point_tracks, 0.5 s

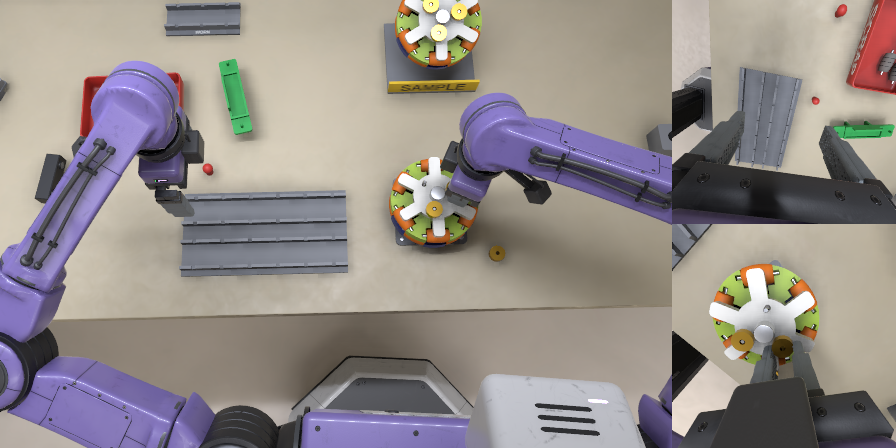R 195 -53 917, 0 28 96, 41 -87 25, 23. L -216 -68 840, 0 29 96, -3 -96 29, 94. Base. Camera 963, 0 -29 -96
0: (478.8, 159.2, 0.802)
1: (455.8, 201.0, 0.912)
2: (465.9, 176.9, 0.923)
10: (158.9, 139.0, 0.725)
11: (184.7, 138.1, 0.856)
12: (181.3, 213.0, 0.823)
base: (0.000, 0.000, 0.000)

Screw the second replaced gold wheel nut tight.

0: (479.5, 156.1, 0.803)
1: (462.1, 204.0, 0.911)
2: (460.7, 168.5, 0.927)
10: (158.9, 138.7, 0.725)
11: (184.7, 137.9, 0.856)
12: (181.3, 212.8, 0.823)
